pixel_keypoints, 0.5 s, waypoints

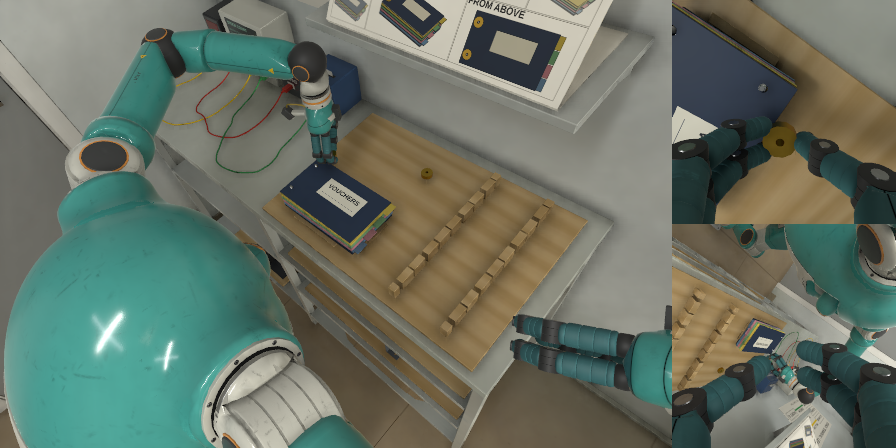R 193 108 409, -54 0 84, -83 -17 -53, 19, tips 0 -19 145, 12 18 146, -12 18 147. L -11 -164 980, 18 57 80, 24 -82 52, 16, tips 0 16 145, 12 -17 146, -12 -17 146. Base. Camera 786, -16 -57 -81

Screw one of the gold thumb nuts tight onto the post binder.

R853722499714668502687666496t500499500i500500500m500500500 L446360477458416476463424483t500483492i500515494m500514495 B500500500
